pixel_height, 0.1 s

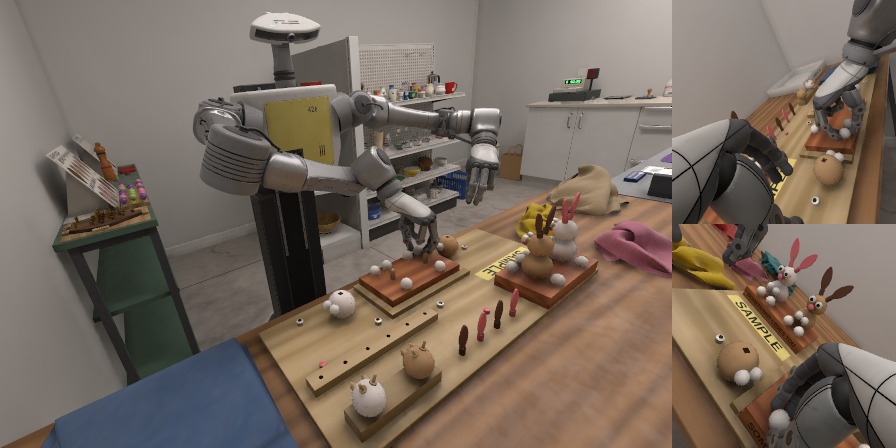R 170 382 699, 1 100 -2, 81 -2 -59, 19, tips 15 31 134, 26 66 135, 7 68 135, -11 46 60. L 337 303 812, -21 97 -15, 17 19 97, 44, tips 14 -21 134, 26 -81 135, 7 -81 135, -11 -43 72. Base. Camera 441, -4 39 92, 100 9 0

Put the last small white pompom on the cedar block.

R417246062500500500501t500501500i500500500m500501500r500499501 L470196138500500500501t500500500i500500500m500500500r500499500 B500500500
